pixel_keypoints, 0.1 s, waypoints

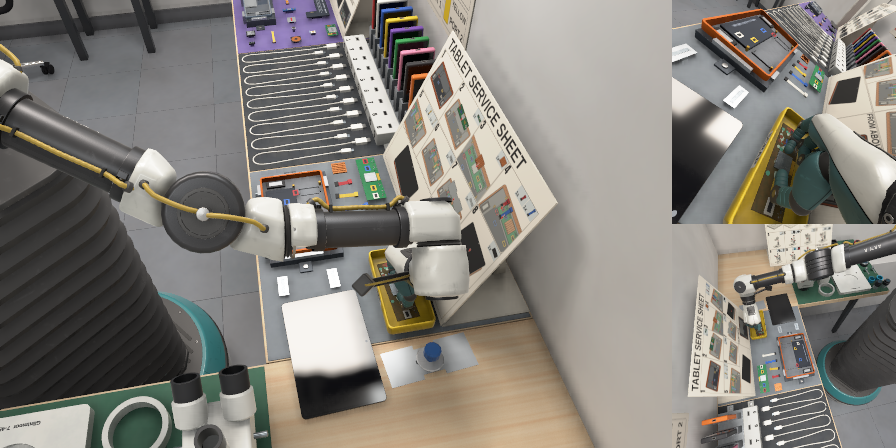R 108 115 916, 2 65 76, -20 -74 64, 13, tips 16 27 107, 18 65 107, 6 45 63, -10 43 56, -22 42 51. Base. Camera 1541, -2 -64 -77

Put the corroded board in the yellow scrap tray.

R566534500563611498558583502t500497500i499502500m500500500r500500500l501499501 B500500500
